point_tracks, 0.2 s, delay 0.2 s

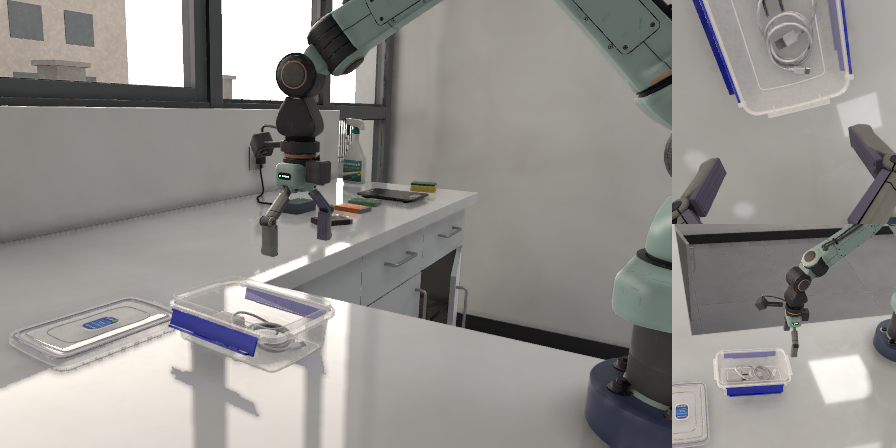R -45 28 681, -3 98 21, 57 -15 80, 92. Camera 326, 3 -98 -21
0: (299.2, 146.8, 0.656)
1: (266.5, 255.8, 0.636)
2: (324.7, 238.3, 0.726)

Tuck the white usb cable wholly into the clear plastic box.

done
